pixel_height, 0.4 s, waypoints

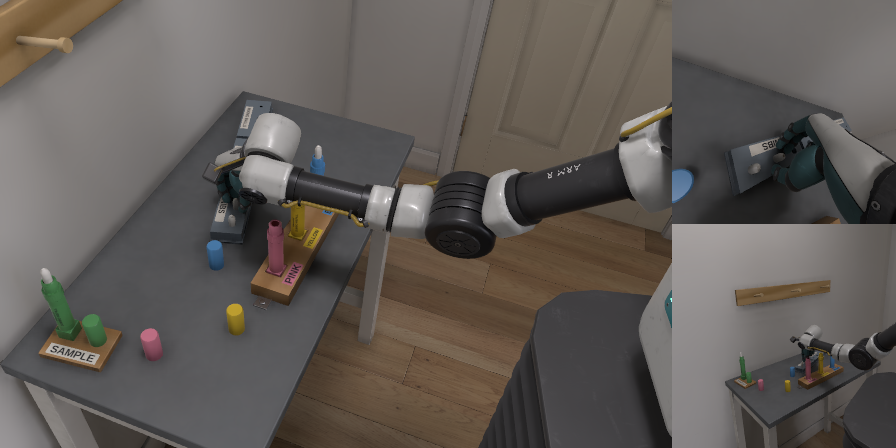R -142 793 840, 0 100 0, -63 0 77, 24, tips 15 27 124, 24 66 125, 6 67 125, -10 40 66, -21 39 59. Base. Camera 833, 4 71 71, 100 -5 0

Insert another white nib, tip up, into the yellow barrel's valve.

R235200040500501500491t500504500i500496500m500495500r500500500l500500500 B500500500
